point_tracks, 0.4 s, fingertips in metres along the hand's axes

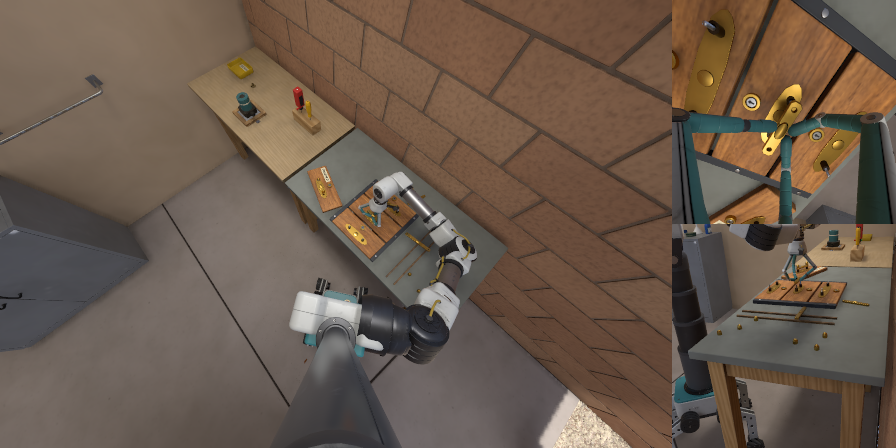R 188 -30 1173, -3 38 92, -73 62 -28, 14, tips 0 -17 166, 8 8 165, -9 8 165. Base. Camera 1124, 0 -36 -93
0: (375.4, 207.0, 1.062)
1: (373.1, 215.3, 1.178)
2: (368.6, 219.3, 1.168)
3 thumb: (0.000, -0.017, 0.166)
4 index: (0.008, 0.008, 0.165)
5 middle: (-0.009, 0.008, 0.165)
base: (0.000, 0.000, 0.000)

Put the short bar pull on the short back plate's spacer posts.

0: (375.7, 207.9, 1.073)
1: (371.9, 217.1, 1.186)
2: (369.3, 219.4, 1.180)
3 thumb: (0.000, -0.010, 0.163)
4 index: (0.005, 0.004, 0.162)
5 middle: (-0.006, 0.004, 0.162)
